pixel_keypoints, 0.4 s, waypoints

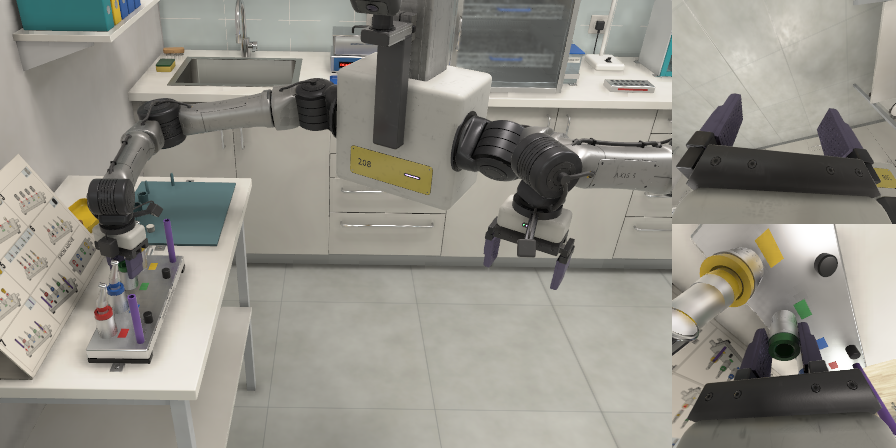R -447 93 1307, -1 85 53, 93 20 -30, 34. L 291 65 947, -1 85 53, -84 -29 45, 94. Base. Camera 851, 2 -85 -53

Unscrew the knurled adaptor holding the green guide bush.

R281492500277559500306567500 L700460500 B500500500
